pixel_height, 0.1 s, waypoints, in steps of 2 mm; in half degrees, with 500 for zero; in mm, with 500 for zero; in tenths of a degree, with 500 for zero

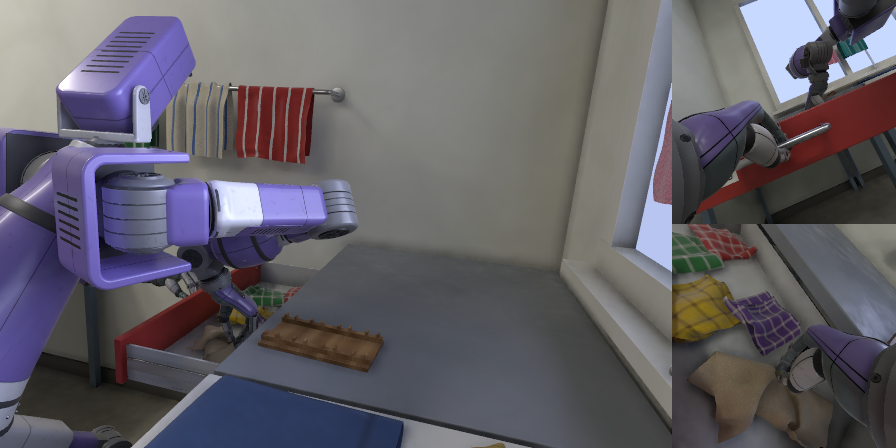R -200 464 878, -17 98 -3, 94 17 28, 0, tips 15 46 122, 21 59 125, 4 57 124, -13 58 121. L -345 460 1065, 64 62 -46, -62 77 18, 0, tips 13 -45 123, 20 -55 125, 4 -51 124, -12 -48 120. Base. Camera 1157, 1 21 98, 100 -6 0

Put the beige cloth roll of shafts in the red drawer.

R231338347500501500516t500482503i499507500m500509501r500509500 L193300349500500500500t498486494i500508497m500503499r500500500 B500500500
